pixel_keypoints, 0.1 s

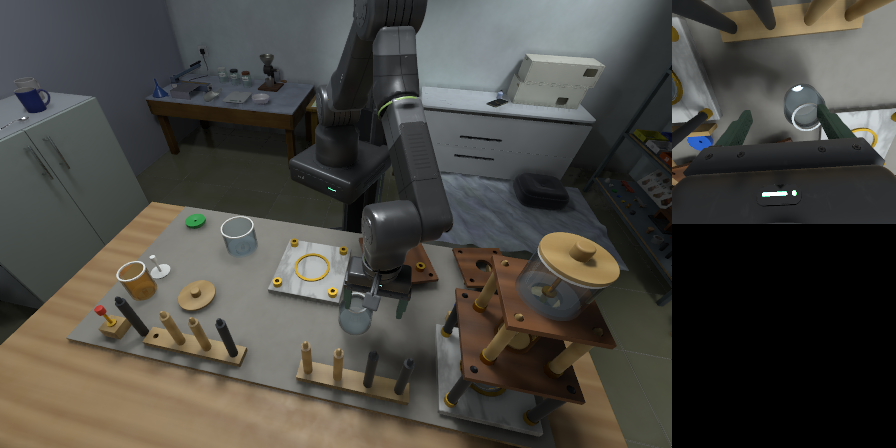R 77 170 629, -2 74 68, -98 -15 14, 94. Base. Camera 655, 2 -74 -67

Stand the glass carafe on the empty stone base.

R530554518552618516498603516 B500500500
